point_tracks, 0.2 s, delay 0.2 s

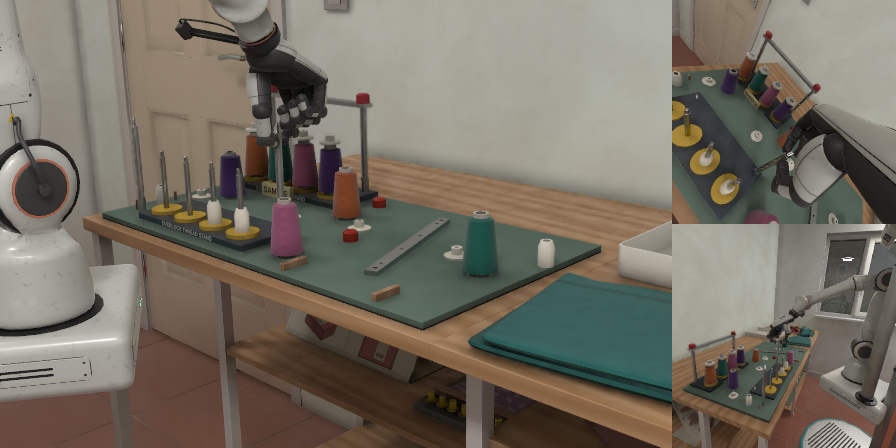R -93 -128 1520, 4 96 27, 45 -25 86, 4, tips 24 48 155, 25 86 156, 9 62 105, -14 57 94, -31 55 84. Base. Camera 466, -3 -96 -28
0: (275.8, 74.9, 1.488)
1: (276.1, 148.0, 1.510)
2: (283.4, 145.4, 1.530)
3: (0.024, 0.048, 0.155)
4: (0.025, 0.086, 0.156)
5: (0.009, 0.062, 0.105)
6: (-0.014, 0.057, 0.094)
7: (-0.031, 0.055, 0.084)
base: (0.000, 0.000, 0.000)

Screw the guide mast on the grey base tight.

0: (276.3, 74.1, 1.489)
1: (279.0, 147.2, 1.510)
2: (280.8, 144.4, 1.533)
4: (0.025, 0.085, 0.156)
6: (-0.014, 0.058, 0.094)
7: (-0.030, 0.056, 0.084)
